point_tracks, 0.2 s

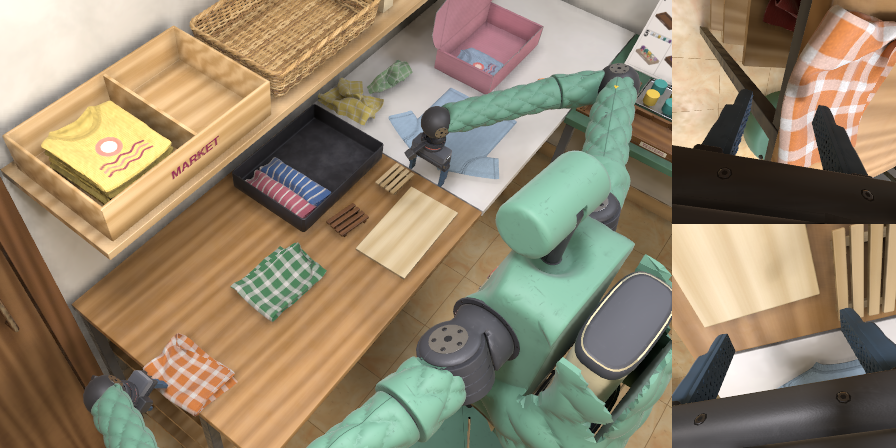R 270 -152 2092, -3 61 79, -76 -53 38, 95. L -444 420 1721, 28 23 93, 56 -83 3, 55. Base. Camera 2474, 4 -61 -80
0: (431.4, 143.8, 1.997)
1: (441.6, 181.9, 2.071)
2: (410.3, 162.4, 2.114)
10: (126.3, 394.7, 1.609)
11: (162.4, 381.9, 1.722)
12: (144.9, 407.5, 1.720)
base: (0.000, 0.000, 0.000)

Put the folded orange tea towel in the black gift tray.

0: (431.5, 143.9, 1.997)
1: (441.7, 181.9, 2.071)
2: (410.4, 162.4, 2.114)
10: (121.1, 403.3, 1.610)
11: (160.2, 383.5, 1.717)
12: (145.5, 408.8, 1.725)
